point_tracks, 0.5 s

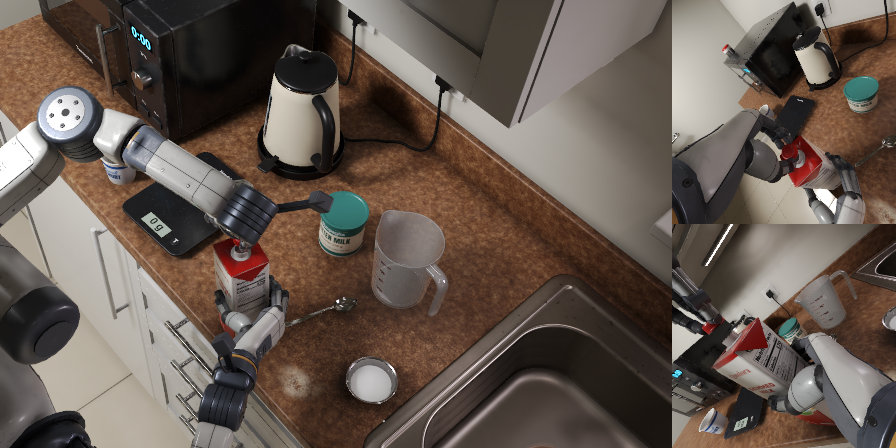R -150 105 1321, -43 -60 68, 90 -28 33, 61, tips 13 10 124, 21 85 125, 4 86 126, -13 88 122, -27 88 110. L -140 15 1222, -9 58 81, 27 80 -54, 20, tips 15 -29 125, 24 -64 125, 6 -64 125, -10 -43 56, -22 -41 51. Camera 1248, 8 -61 -79
0: (270.0, 339.4, 1.240)
1: (218.3, 295.4, 1.308)
2: (265.5, 280.2, 1.334)
3: (0.013, 0.010, 0.124)
4: (0.021, 0.085, 0.125)
5: (0.004, 0.086, 0.126)
6: (-0.013, 0.088, 0.122)
7: (-0.027, 0.088, 0.110)
10: (240.8, 183.7, 1.124)
11: (243.8, 244.3, 1.211)
12: (238.1, 222.6, 1.232)
13: (0.015, -0.029, 0.125)
14: (0.024, -0.064, 0.125)
15: (0.006, -0.064, 0.125)
16: (-0.010, -0.043, 0.056)
17: (-0.022, -0.041, 0.051)

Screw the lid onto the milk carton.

0: (269.5, 339.9, 1.242)
1: (222.1, 294.7, 1.312)
2: (260.7, 282.4, 1.334)
3: (0.013, 0.035, 0.121)
4: (0.020, 0.071, 0.124)
5: (0.004, 0.077, 0.125)
6: (-0.013, 0.086, 0.122)
7: (-0.028, 0.089, 0.109)
10: (240.6, 185.3, 1.124)
11: (242.4, 242.4, 1.213)
12: (238.5, 228.6, 1.227)
13: (0.016, -0.040, 0.121)
14: (0.023, -0.058, 0.124)
15: (0.006, -0.060, 0.123)
17: (-0.021, -0.041, 0.052)
